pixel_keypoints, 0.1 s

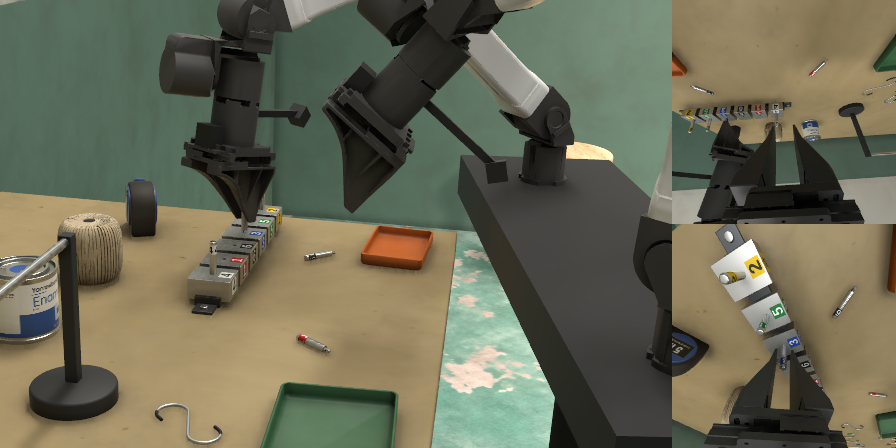R -115 -16 1284, -15 97 20, 77 24 -59, 18. L 22 -27 1072, -66 68 31, -12 32 -94, 24. Camera 461, 4 -95 -32

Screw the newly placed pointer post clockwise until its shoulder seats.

R416342503396478495424483506 L595341500517469500521452500
